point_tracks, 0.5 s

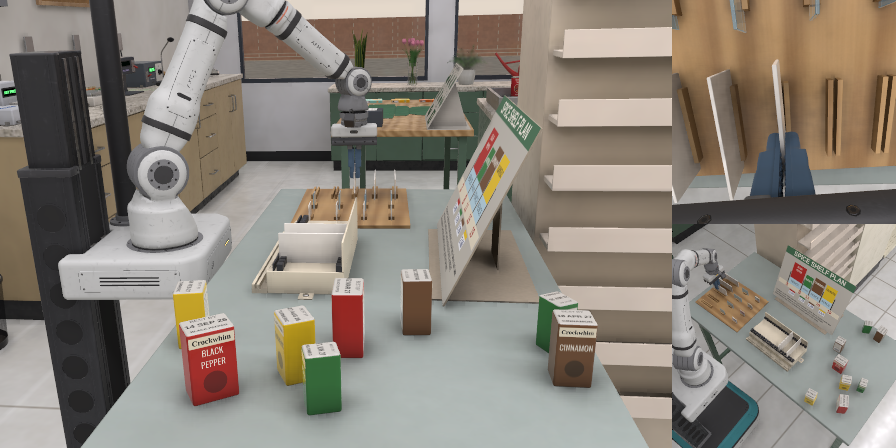R 47 -128 1595, 3 96 29, -100 1 6, 2. Base. Camera 418, -2 -95 -30
0: (353.1, 123.9, 1.560)
1: (358.4, 171.8, 1.595)
2: (349.5, 171.9, 1.596)
base: (0.000, 0.000, 0.000)

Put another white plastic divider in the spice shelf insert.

0: (343.0, 115.0, 1.451)
1: (348.4, 166.3, 1.490)
2: (340.1, 167.1, 1.485)
